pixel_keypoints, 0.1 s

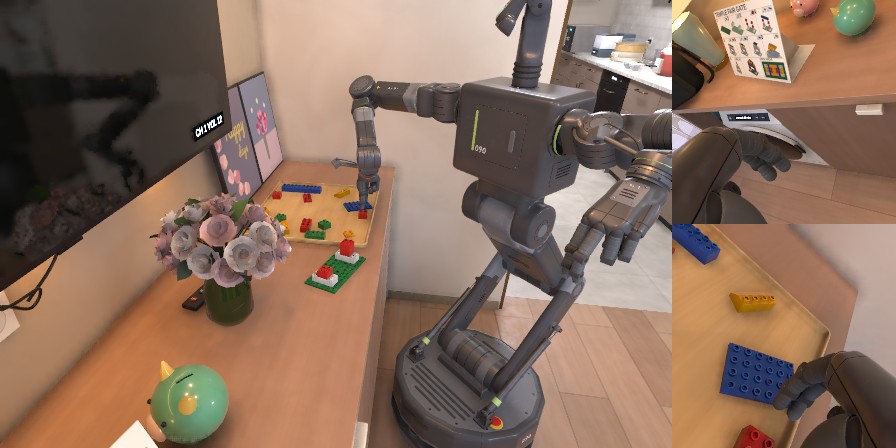R 94 -80 1473, 0 88 47, 9 -47 88, 46, tips 15 16 124, 23 77 125, 6 77 125, -10 40 66, -22 39 59. L 395 61 653, 0 88 47, 84 -25 47, 77, tips 15 0 124, 24 -93 126, 6 -93 125, -10 -40 66, -21 -39 60. Base. Camera 692, 0 -88 -47

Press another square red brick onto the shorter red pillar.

R527422504525478501526464507t500500500i500500500r500500500l500500499 L776452500767545499735571502t500500500i500499500m500500500r500500499l500500500 B500500500
